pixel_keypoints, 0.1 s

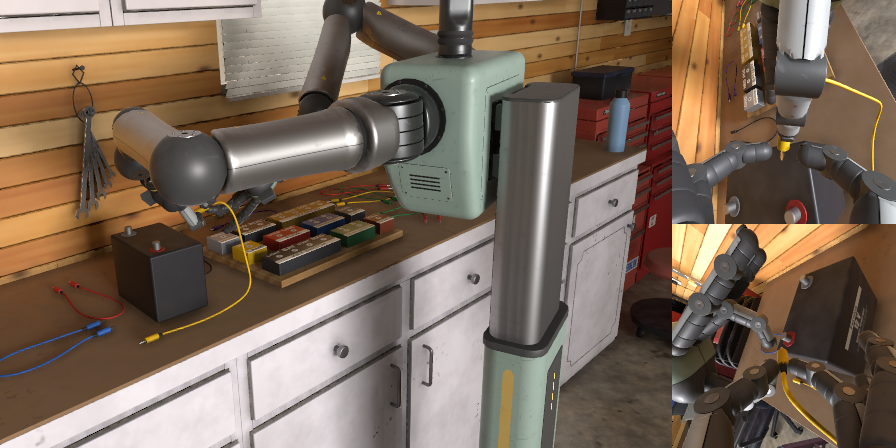R -259 -38 1389, -87 48 5, 26 38 89, 6, tips 0 -13 144, 23 77 145, 0 11 146, -23 79 145. L -288 -28 1384, 26 37 89, 42 79 -45, 21, tips 0 20 129, 23 -103 129, 0 -18 131, -23 -103 129. Base. Camera 658, -2 -94 -33

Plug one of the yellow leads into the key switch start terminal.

R425429500373468502376474498t500510496i500500500m500484493r500500500 L328433483359485484351458486t500500500i500500500m500500500r500500500 B500500500
